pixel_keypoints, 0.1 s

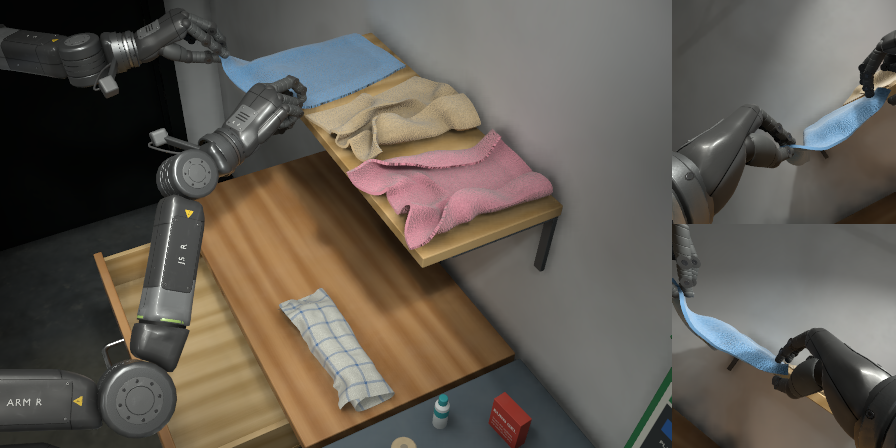R -73 -175 1168, 56 -5 83, 34 -90 -28, 24, tips 15 30 125, 25 64 126, 7 75 125, -10 40 66, -21 39 60. L -200 -294 1269, 81 22 54, -50 73 46, 0, tips 15 -38 125, 25 -51 126, 9 -52 126, -10 -43 56, -22 -42 51. Base. Camera 1771, -1 -73 -68

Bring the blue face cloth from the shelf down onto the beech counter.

R402320498450342496456318500t500505500i499494500m500500500r500499499l500500500 L317205500t502475490i495513495m497513493r500500500l500500500 B500500500
